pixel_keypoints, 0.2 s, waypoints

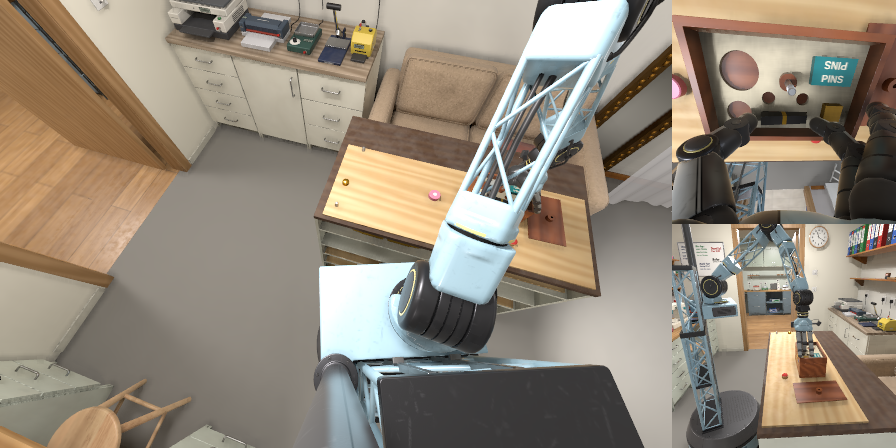R 632 -99 950, 6 44 89, 95 23 -18, 71, tips 0 -49 176, 30 111 167, 0 46 178, -30 111 168. Camera 952, 0 -43 -90

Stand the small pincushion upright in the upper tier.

R688425482654451485684460483t500499500i500509494m500501500r500508494
